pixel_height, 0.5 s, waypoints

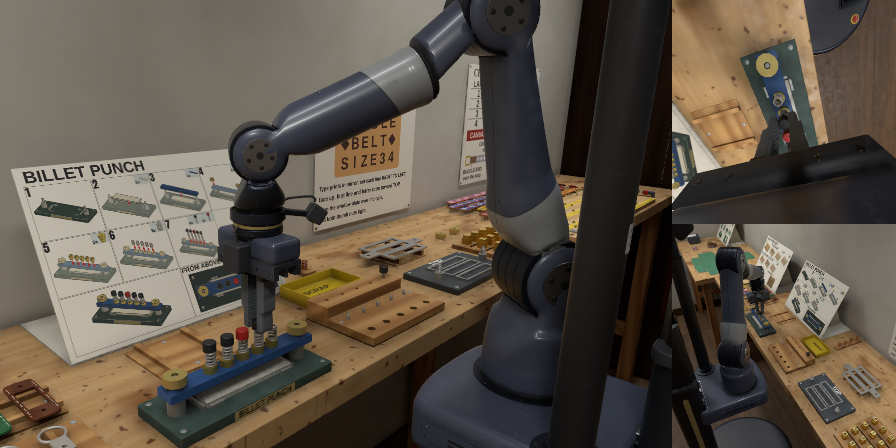R -94 316 690, 0 100 0, 74 0 -67, 15. Base. Camera 413, 1 26 97, 100 -3 0

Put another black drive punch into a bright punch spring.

R258321092500500500512 B500500500
